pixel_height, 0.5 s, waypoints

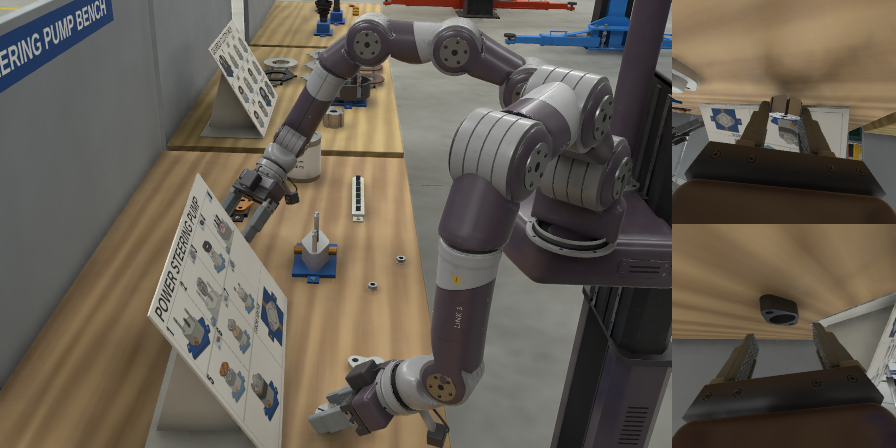R -193 664 1244, -50 64 -58, 76 1 -65, 77. L 7 690 744, -66 65 37, -49 1 -87, 41. Base. Camera 729, 1 46 89, 100 -2 0

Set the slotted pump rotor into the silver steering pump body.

R232227064 L322305083500552501490 B500500500
